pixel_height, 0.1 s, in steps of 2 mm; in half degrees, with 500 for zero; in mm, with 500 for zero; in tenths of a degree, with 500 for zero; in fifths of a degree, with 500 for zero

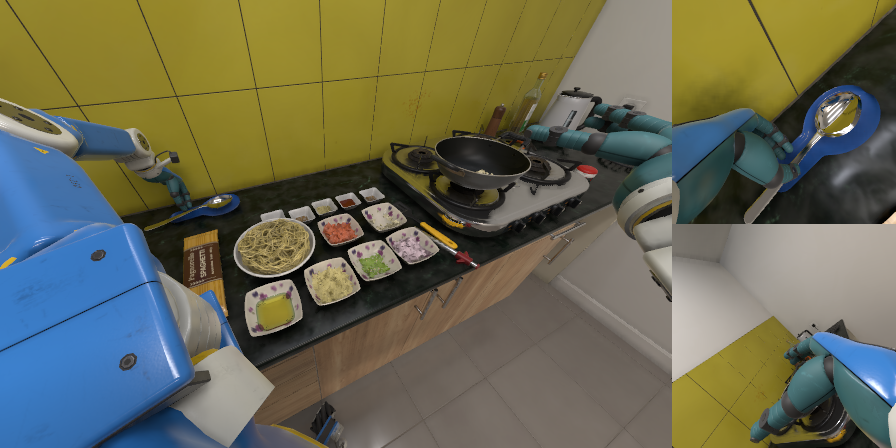R 297 104 304, -36 -3 93, 93 -6 36, 96, tips 15 -12 123, 21 106 124, 4 106 125. L -478 457 590, 23 93 -30, 29 -36 -89, 18, tips 16 -30 124, 21 -64 126, 4 -63 125. Base. Head 35 42. Camera 1399, 0 67 74, 100 0 0

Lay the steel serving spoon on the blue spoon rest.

R570123647500500500500 L184205471500500500501t499501500i500499499m500499500 B500500500 E499500
